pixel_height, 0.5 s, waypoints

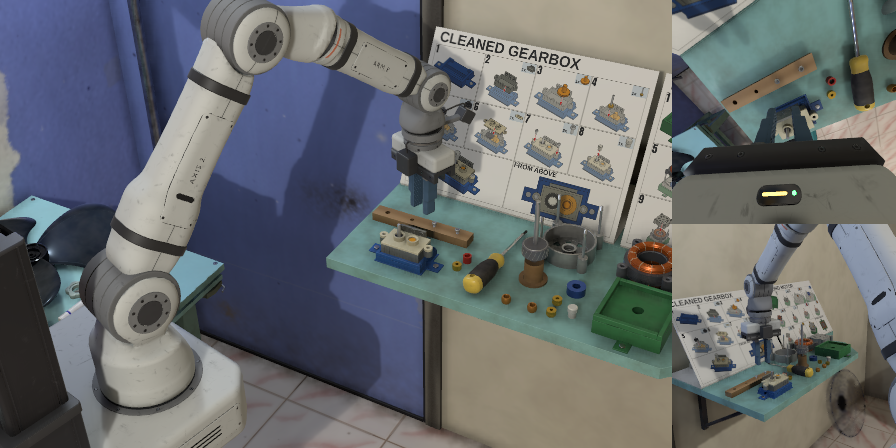R 93 1021 1493, -1 100 0, 60 0 -80, 22. Camera 1108, -3 58 82, 100 5 0

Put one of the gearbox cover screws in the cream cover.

R433207056501409500500
